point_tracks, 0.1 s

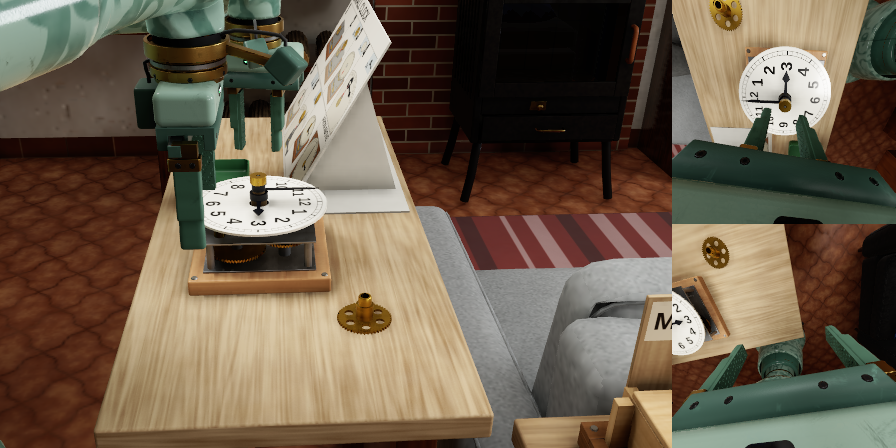R -124 -18 697, -1 89 46, 7 45 -89, 110. L -98 -107 974, -1 89 46, -99 -6 9, 36. Base. Camera 1304, 1 -89 -46
0: (188.5, 73.2, 0.642)
1: (204.2, 174.3, 0.754)
2: (191.2, 236.6, 0.639)
10: (254.0, 44.3, 0.919)
11: (235.6, 137.4, 0.976)
12: (279.1, 139.7, 0.971)
base: (0.000, 0.000, 0.000)

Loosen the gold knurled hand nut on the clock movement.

0: (188.5, 73.7, 0.642)
1: (204.3, 174.7, 0.755)
2: (191.3, 237.0, 0.639)
10: (253.5, 47.6, 0.920)
11: (237.8, 138.0, 0.985)
12: (276.2, 145.2, 0.964)
